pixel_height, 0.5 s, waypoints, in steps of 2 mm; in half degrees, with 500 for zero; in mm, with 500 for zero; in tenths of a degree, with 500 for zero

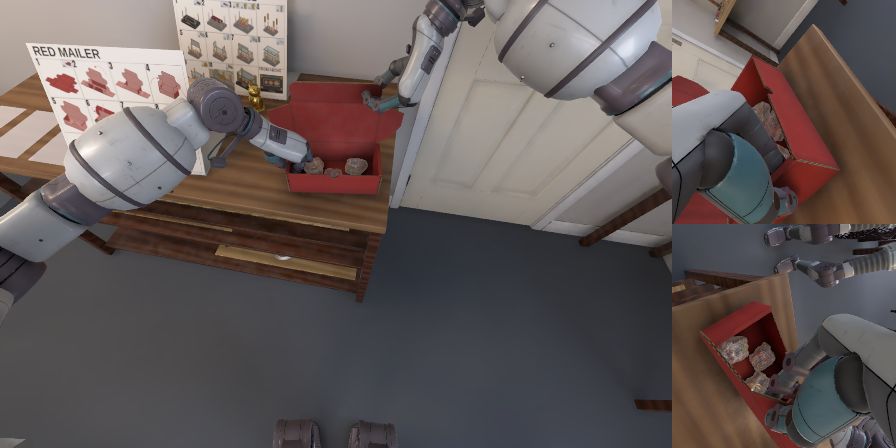R 84 340 565, -66 60 45, -4 57 -82, 0, tips 26 44 153, 37 64 155, 6 61 152. L -116 512 512, -3 93 37, -100 -4 3, 4, tips 19 -41 153, 25 -65 155, 6 -66 153. Base. Camera 1344, 0 84 54, 100 0 0

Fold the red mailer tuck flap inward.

R373102496553500497500t497526490i491483492m500497498 L292166416500500501496t505476492i503519492m500506497 B500500500
